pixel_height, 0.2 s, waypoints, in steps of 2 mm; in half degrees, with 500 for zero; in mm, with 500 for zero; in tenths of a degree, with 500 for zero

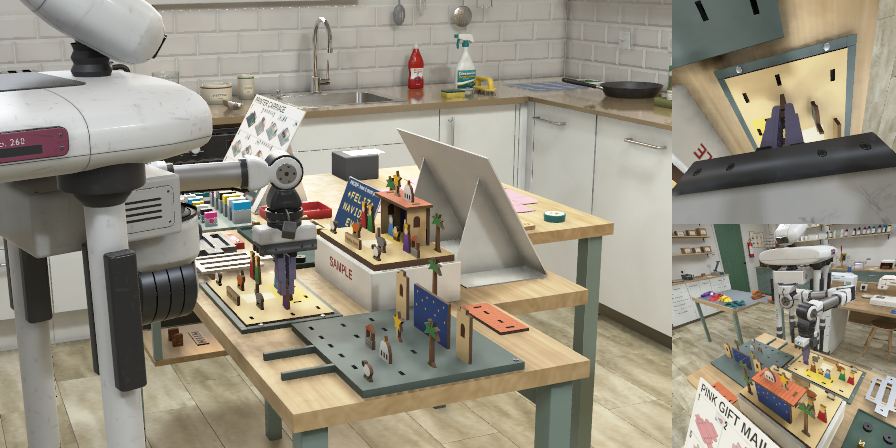R -100 580 1787, 0 100 0, -93 0 -37, 5. Base. Camera 1483, 0 25 97, 100 1 0

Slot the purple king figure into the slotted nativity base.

R285290449500499500495 B500500500
